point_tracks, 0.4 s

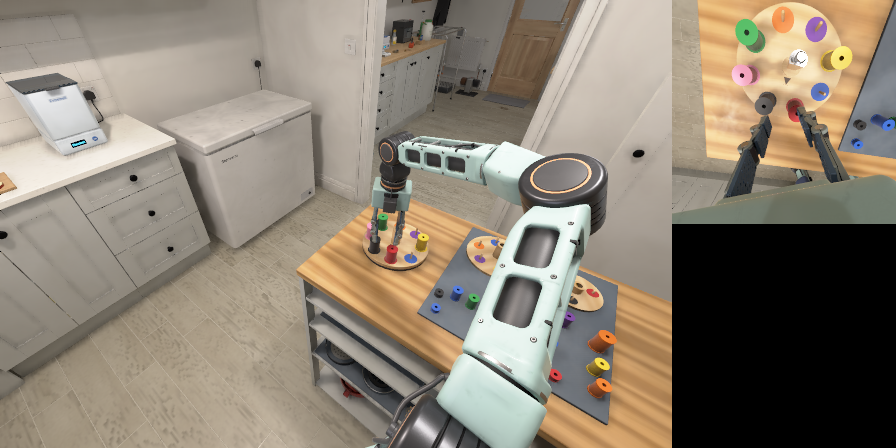R 146 36 864, 2 75 67, 97 14 -18, 48. Base. Camera 1581, 0 -76 -65
0: (389.3, 202.7, 0.784)
1: (373.4, 233.5, 0.870)
2: (396.7, 236.9, 0.858)
base: (0.000, 0.000, 0.000)

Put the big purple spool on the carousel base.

0: (423.5, 218.1, 0.741)
1: (403.6, 247.5, 0.831)
2: (428.1, 253.7, 0.812)
